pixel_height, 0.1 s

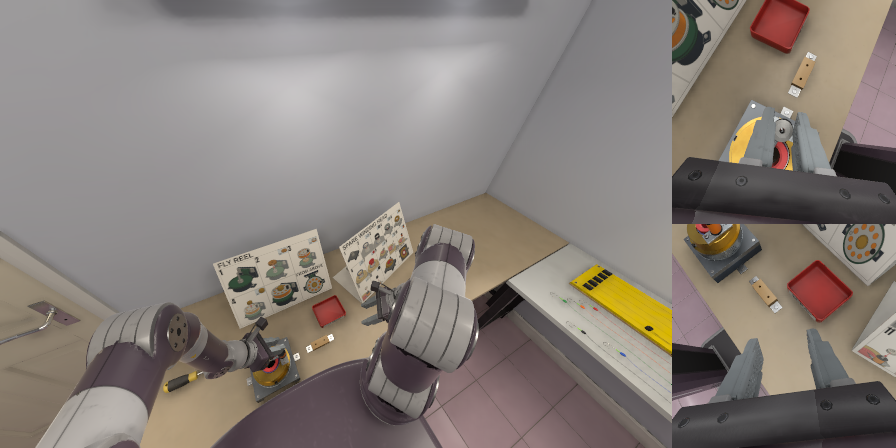R 105 765 351, -61 79 4, 5 0 100, 50. L -191 787 254, 43 81 39, 68 0 -73, 23. Base. Camera 950, 0 69 73, 100 0 0

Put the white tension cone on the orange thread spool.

R365313185500500500500 L279346155500501499494 B500500500
